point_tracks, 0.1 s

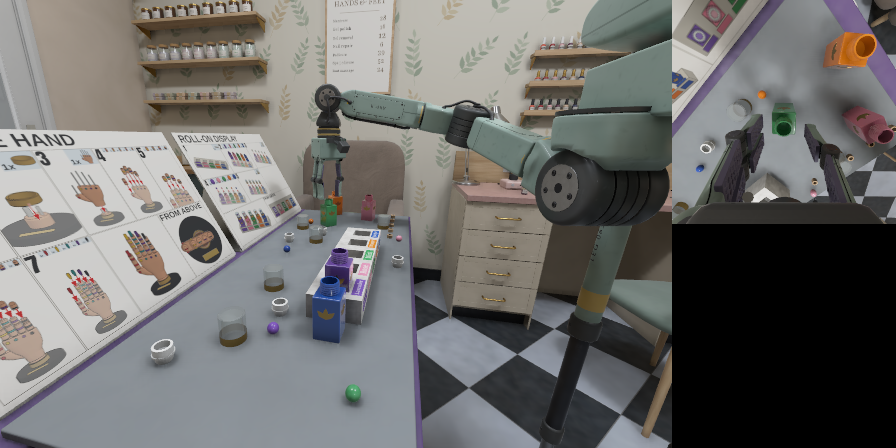R -21 -94 859, -1 96 28, 84 -14 52, 52. Base. Camera 263, 1 -96 -28
0: (327.8, 147.3, 0.825)
1: (316.6, 191.5, 0.840)
2: (338.1, 189.3, 0.878)
base: (0.000, 0.000, 0.000)

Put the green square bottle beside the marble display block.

0: (327.7, 156.5, 0.831)
1: (316.5, 200.2, 0.845)
2: (337.9, 197.7, 0.883)
